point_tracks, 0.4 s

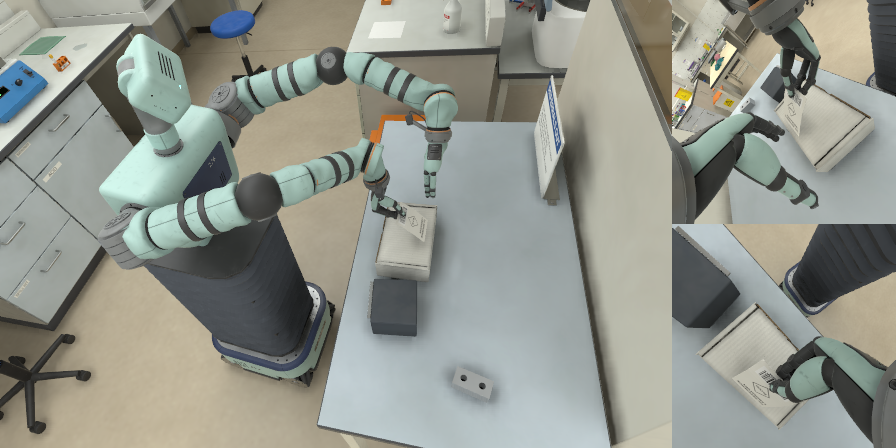R 168 -24 1033, 83 46 30, -50 40 77, 0, tips 13 33 104, 17 41 105, 4 41 105. L 255 -119 1050, 22 48 85, 21 -87 44, 81, tips 13 8 104, 18 -87 105, 3 -87 105. Base. Camera 1762, -16 -61 -78
0: (361.9, 191.6, 0.997)
1: (401.5, 212.1, 1.025)
2: (396.7, 215.3, 1.040)
3: (0.013, 0.033, 0.104)
4: (0.017, 0.041, 0.105)
5: (0.004, 0.041, 0.105)
10: (429.6, 149.9, 0.948)
11: (432.4, 163.4, 1.072)
12: (428.5, 194.4, 1.028)
13: (0.013, 0.008, 0.104)
14: (0.018, -0.087, 0.105)
15: (0.003, -0.087, 0.105)
base: (0.000, 0.000, 0.000)

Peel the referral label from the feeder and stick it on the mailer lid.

0: (360.1, 199.0, 1.016)
1: (399.2, 218.6, 1.044)
2: (394.6, 221.7, 1.060)
3: (0.013, 0.043, 0.101)
4: (0.017, 0.035, 0.102)
5: (0.004, 0.038, 0.103)
10: (426.7, 172.4, 0.953)
11: (428.7, 180.1, 1.078)
12: (424.7, 212.8, 1.039)
13: (0.013, 0.008, 0.105)
14: (0.017, -0.087, 0.105)
15: (0.004, -0.087, 0.105)
